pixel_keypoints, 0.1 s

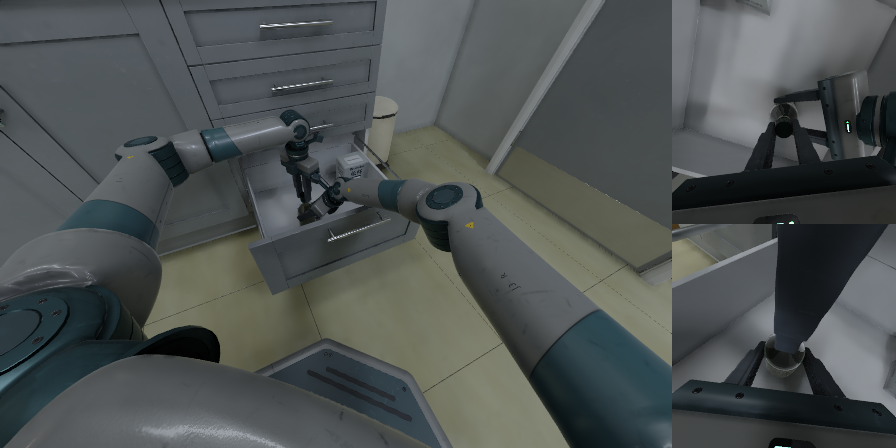R -114 -47 885, -57 22 79, 52 -65 55, 67. L -116 -101 824, 0 65 76, 79 47 -40, 30. Camera 721, 0 -65 -76

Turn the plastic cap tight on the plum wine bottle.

R486467500464490502475471495 L463416500469459507465455494
